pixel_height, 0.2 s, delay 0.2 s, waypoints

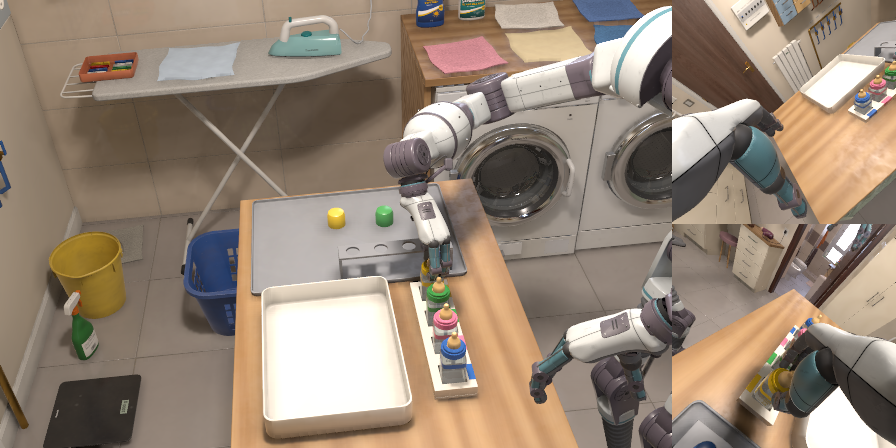R 151 1148 1354, 0 100 2, 25 2 -97, 42, tips 21 27 153, 30 90 154, 5 89 154. L 324 916 772, -1 100 -1, 99 1 -13, 119, tips 21 14 152, 30 -130 154, 6 -130 154. Base. Camera 1268, -4 60 80, 100 6 0

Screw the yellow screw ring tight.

R432263118499581501486t502515497i499488498m500496499 L587388352500499500500 B500500500
